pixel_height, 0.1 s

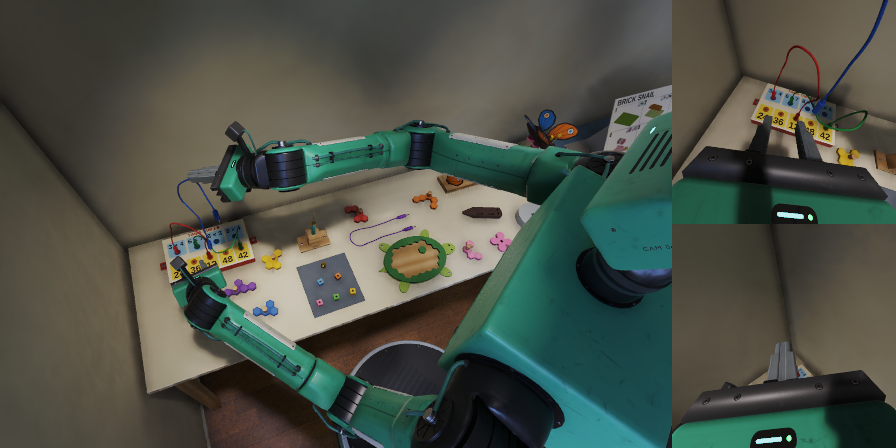R -247 654 513, -91 37 16, 17 0 98, 0. L -300 929 433, -40 59 70, 86 -1 50, 35. Base. Camera 1108, 5 85 53, 100 -6 0

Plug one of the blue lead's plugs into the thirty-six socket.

R182186429500493500500 L193268170 B500500500
